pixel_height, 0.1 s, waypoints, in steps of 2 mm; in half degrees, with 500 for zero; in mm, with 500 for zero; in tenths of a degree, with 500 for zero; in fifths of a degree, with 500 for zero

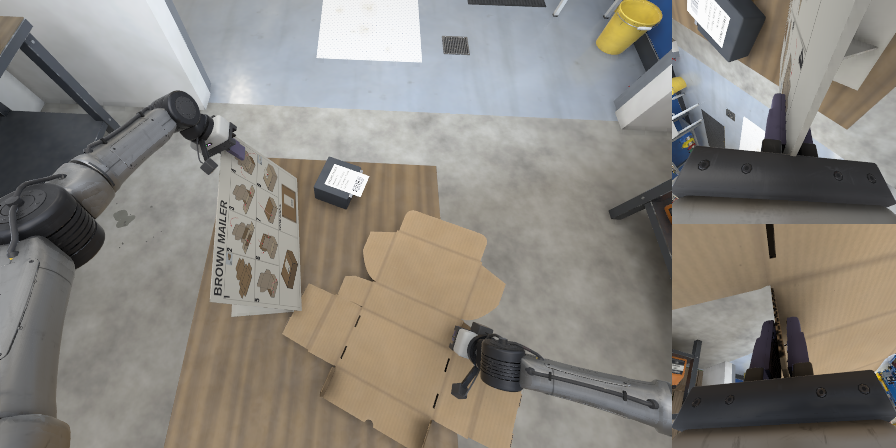R 308 793 28, -2 95 32, -95 -12 30, 10. L -249 649 461, 50 86 4, -86 50 -6, 3. Base. Head 3 68. Camera 1669, 0 93 38, 100 0 0

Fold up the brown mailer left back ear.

R454324438507489505490 L246161499500506498497 B500500500
